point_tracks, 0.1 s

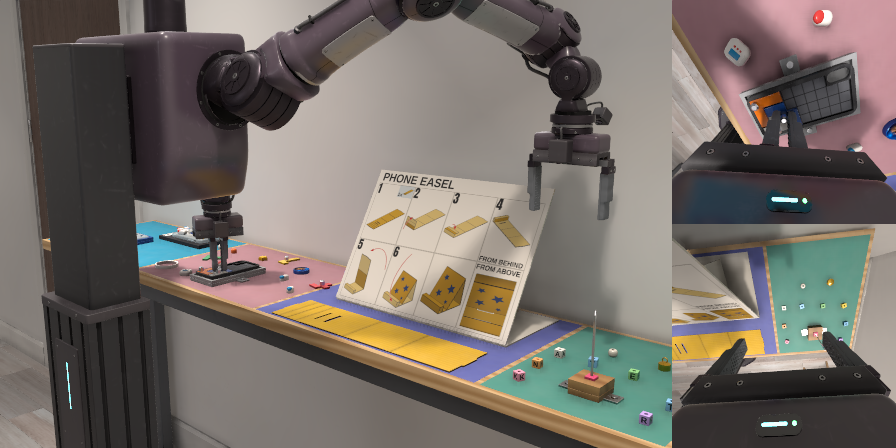R 379 -27 1215, 1 98 20, 71 14 -69, 110. L -274 98 1753, 1 98 21, 93 -8 35, 10. Base. Camera 1285, -1 -98 -20
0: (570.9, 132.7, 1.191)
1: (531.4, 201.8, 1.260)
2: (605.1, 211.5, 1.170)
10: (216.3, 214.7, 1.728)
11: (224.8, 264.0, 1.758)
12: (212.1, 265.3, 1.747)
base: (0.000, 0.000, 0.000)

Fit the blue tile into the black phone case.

0: (570.8, 132.6, 1.191)
1: (531.3, 201.7, 1.261)
2: (605.0, 211.3, 1.171)
10: (216.5, 215.2, 1.729)
11: (228.1, 264.1, 1.761)
12: (209.1, 266.1, 1.746)
